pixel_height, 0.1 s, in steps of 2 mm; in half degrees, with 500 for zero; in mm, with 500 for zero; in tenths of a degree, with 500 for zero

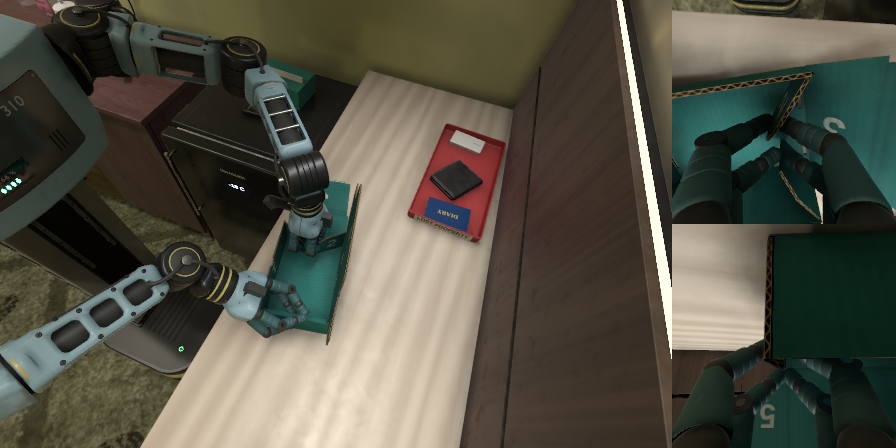R -50 605 183, 78 61 -14, 18 0 98, 6, tips 18 -15 131, 19 8 128, -19 6 133, -19 -5 133. L -29 635 355, 2 100 -2, 33 2 94, 0, tips 19 -2 127, 19 -17 130, -19 -9 127, -19 5 125. Base. Camera 1534, 4 84 54, 100 -4 0

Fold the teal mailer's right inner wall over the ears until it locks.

R294315463500500501494t501508500i500492499m500499499r500502500 L310242446501499500500t502485490i500519493m500515493r500490495 B500500500
